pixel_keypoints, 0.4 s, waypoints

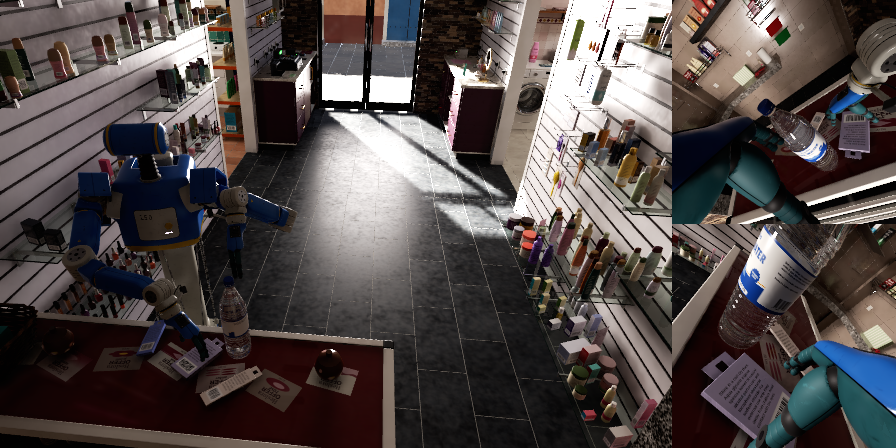R -470 407 1424, -2 84 54, 80 33 -50, 96, tips 15 -12 123, 21 106 124, 4 106 125. L -334 134 1450, -1 84 54, -21 -53 82, 96, tips 15 12 123, 21 -106 124, 4 -106 125. Base. Camera 2113, 1 -85 -53

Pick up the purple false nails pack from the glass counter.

R355660518351686516372711516t500500500 L396514500400543500401574500 B500500500
